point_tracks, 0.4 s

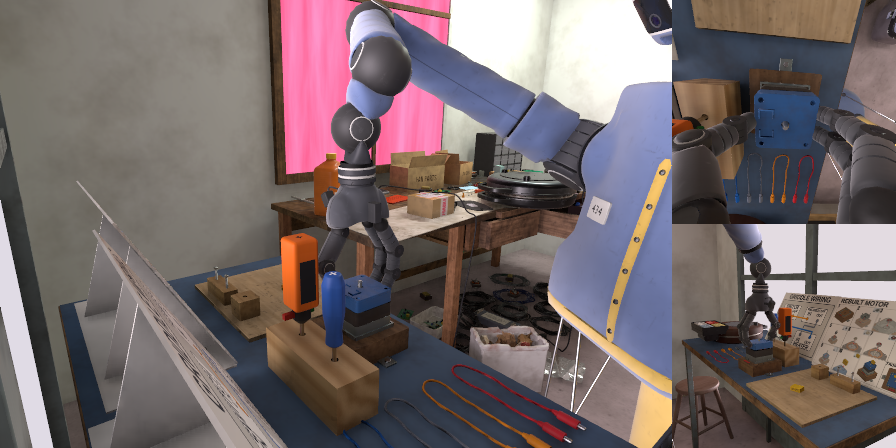R 40 105 719, 3 96 28, 80 -19 57, 72, tips 0 -46 174, 15 48 177, -15 48 178. Base. Camera 401, 0 -97 -26
0: (356.8, 216.9, 0.686)
1: (336.8, 292.4, 0.693)
2: (378.1, 277.5, 0.745)
3: (0.000, -0.046, 0.174)
4: (0.015, 0.048, 0.177)
5: (-0.015, 0.048, 0.178)
base: (0.000, 0.000, 0.000)

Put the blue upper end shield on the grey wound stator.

0: (356.5, 215.2, 0.685)
1: (340.2, 289.7, 0.696)
2: (374.9, 277.2, 0.741)
3: (0.000, -0.023, 0.169)
4: (0.015, 0.030, 0.175)
5: (-0.015, 0.029, 0.175)
